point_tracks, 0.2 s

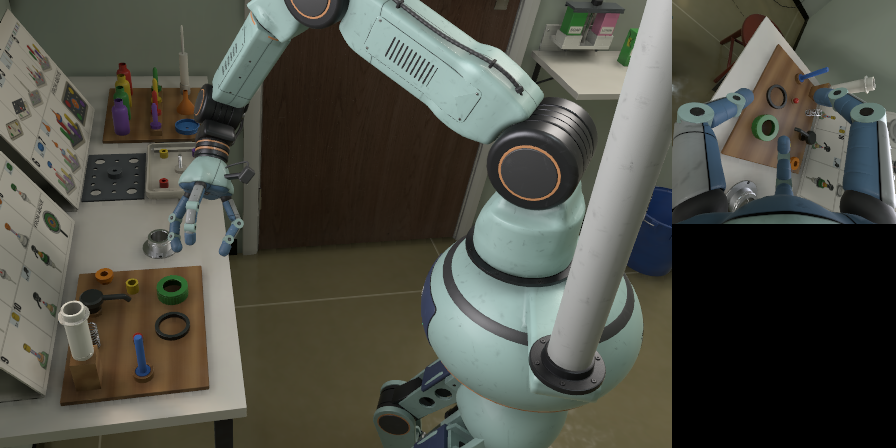R -236 32 1052, -10 96 -26, -87 -21 -44, 77, tips 0 -47 147, 40 23 147, -40 23 147. Base. Camera 835, 10 -77 -63
0: (207.2, 175.7, 1.083)
1: (223.6, 247.3, 1.073)
2: (168.4, 236.4, 1.030)
3: (0.000, -0.047, 0.147)
4: (0.040, 0.023, 0.147)
5: (-0.040, 0.023, 0.147)
base: (0.000, 0.000, 0.000)

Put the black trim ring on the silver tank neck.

0: (185.2, 196.7, 1.060)
1: (205.1, 269.4, 1.061)
2: (149.1, 262.2, 1.008)
4: (0.041, 0.023, 0.147)
5: (-0.041, 0.023, 0.147)
